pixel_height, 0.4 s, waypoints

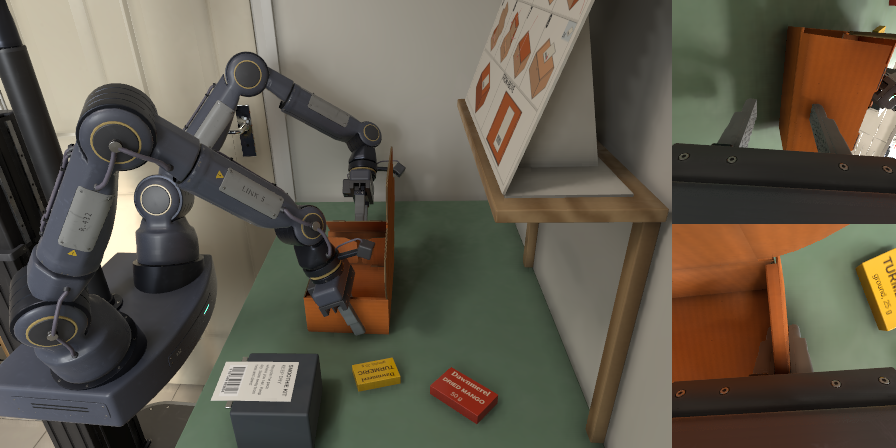R -1 585 719, 39 92 -6, -15 0 -99, 9. L 19 537 1010, -10 71 -70, -10 -71 -70, 55. Base. Camera 603, -3 46 89, 100 7 0

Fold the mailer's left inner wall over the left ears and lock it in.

R359328008499500496491 L358230080501500500510 B500500500
